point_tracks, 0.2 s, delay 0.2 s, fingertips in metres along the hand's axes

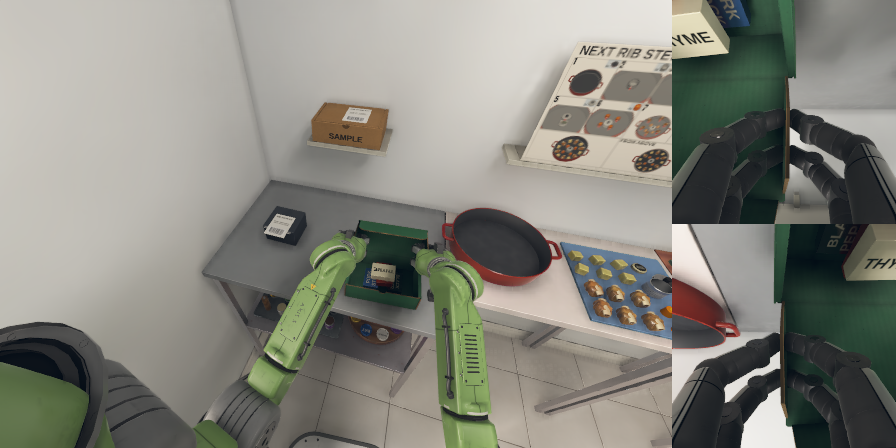R 255 83 753, 10 -14 99, -99 -9 9, 0, tips 18 -7 146, 18 6 146, -18 7 146, -18 -6 147. L 58 51 783, 26 -11 96, -94 -24 22, 0, tips 18 8 146, 18 -5 146, -18 -5 147, -18 8 146. Base. Camera 749, 0 -69 -72
0: (435.4, 264.2, 0.634)
1: (427.4, 252.3, 0.752)
2: (420.3, 251.6, 0.754)
3 thumb: (0.018, -0.007, 0.146)
4 index: (0.018, 0.006, 0.146)
5 middle: (-0.018, 0.007, 0.146)
6 ring: (-0.018, -0.006, 0.147)
10: (345.6, 248.4, 0.668)
11: (351.2, 239.2, 0.785)
12: (357.6, 240.9, 0.780)
13 thumb: (0.018, 0.008, 0.146)
14 index: (0.018, -0.005, 0.146)
15 middle: (-0.018, -0.005, 0.147)
16 ring: (-0.018, 0.008, 0.146)
base: (0.000, 0.000, 0.000)

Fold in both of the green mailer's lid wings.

0: (418.9, 272.5, 0.643)
1: (423.3, 256.3, 0.750)
2: (416.3, 254.1, 0.755)
3 thumb: (0.018, 0.015, 0.134)
4 index: (0.018, -0.023, 0.128)
5 middle: (-0.018, -0.023, 0.127)
6 ring: (-0.018, 0.025, 0.126)
10: (357.6, 261.4, 0.665)
11: (353.9, 244.2, 0.780)
12: (360.6, 244.5, 0.779)
13 thumb: (0.018, -0.013, 0.134)
14 index: (0.018, 0.024, 0.127)
15 middle: (-0.018, 0.026, 0.126)
16 ring: (-0.018, -0.023, 0.127)
